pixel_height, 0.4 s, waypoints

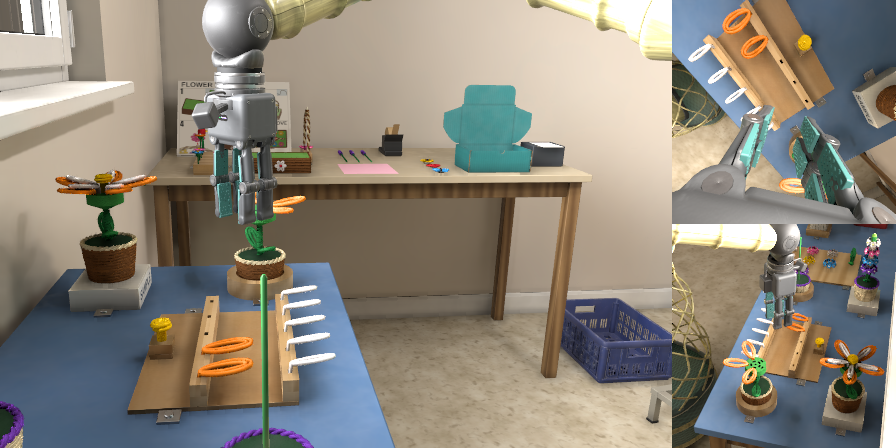R -119 198 789, 1 100 1, -72 0 69, 38. Camera 377, 1 27 96, 100 -2 0

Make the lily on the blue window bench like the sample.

R234257136498554501500
